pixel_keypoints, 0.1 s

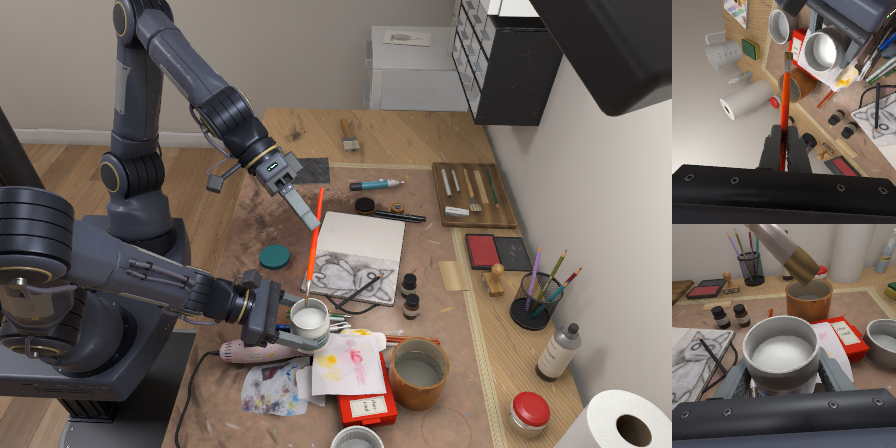R -46 187 849, 89 33 30, -1 69 -73, 68. L -42 -3 770, 61 79 10, -17 0 99, 7. Camera 830, 0 -73 -68

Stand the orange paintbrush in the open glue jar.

R412623500475624496473678504 L435412495478499492478501501
